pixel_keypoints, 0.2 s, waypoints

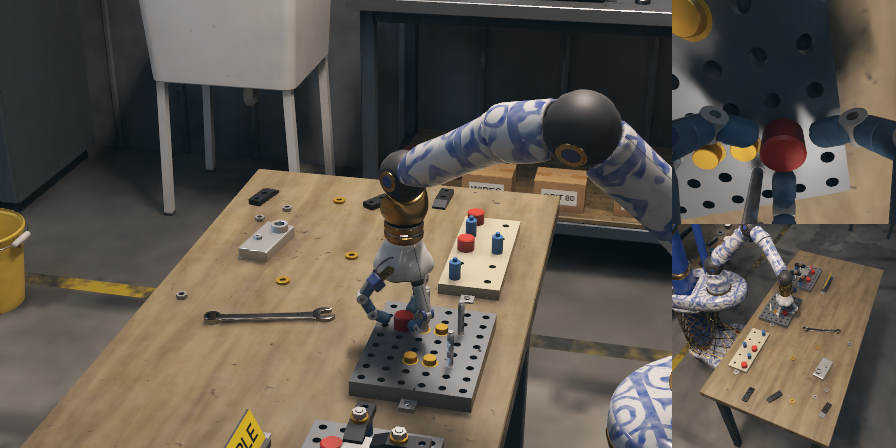R 105 153 1753, 2 90 44, -50 -38 78, 39, tips 0 -28 132, 24 14 133, -24 14 132. Base. Camera 944, -2 -90 -44

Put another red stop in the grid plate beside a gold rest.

R566536498577652497555625499t500500500i500500500m500501500
